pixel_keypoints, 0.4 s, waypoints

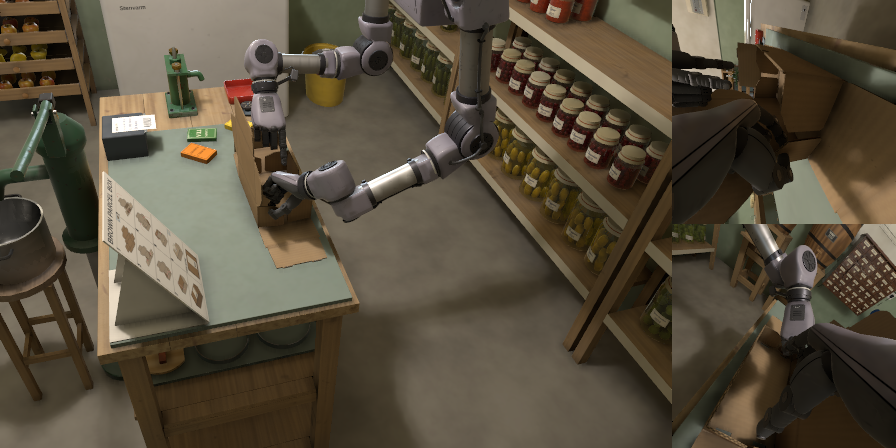R -152 -190 1398, -7 75 65, 26 65 -72, 70, tips 15 -12 123, 26 103 125, 5 44 74, -11 40 66, -27 38 60. L -164 -29 1338, -71 65 28, 31 64 -71, 0, tips 15 -37 108, 21 -49 110, 5 -45 62, -12 -43 56, -28 -40 51. Base. Camera 1726, 6 -75 -66

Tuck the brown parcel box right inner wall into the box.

R432269510430328506438350498t500500500i501502500m500500501r500500500l500500500 L466432502433486502431478502t505481491i499520480m500500500r500501501l500501500 B500500500
